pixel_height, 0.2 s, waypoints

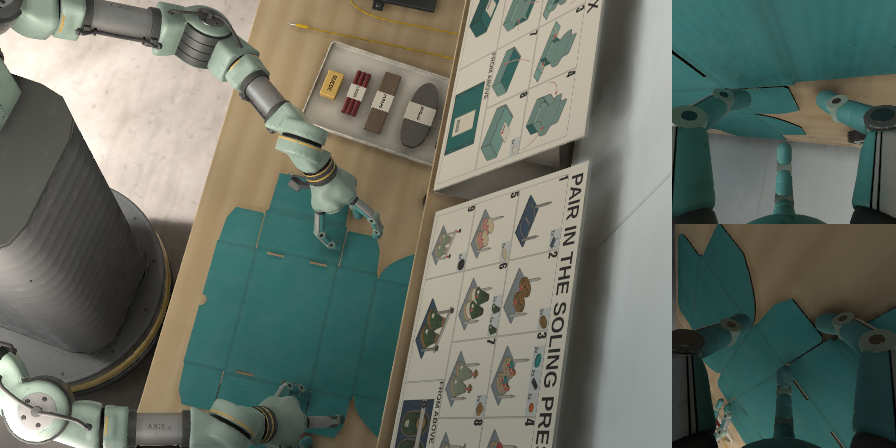R 21 1559 212, 57 80 17, -82 56 10, 73, tips 0 -45 147, 38 21 147, -39 22 147. L 96 1560 567, 45 80 -40, 6 42 91, 73, tips 0 44 146, 39 -22 146, -39 -22 146. Base. Camera 1593, 3 94 35, 100 -4 0

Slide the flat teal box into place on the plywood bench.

R313414032501500501501t500500500i501501500m500500500 L353226032500500502502t500502500i500500500m500500500 B500500500
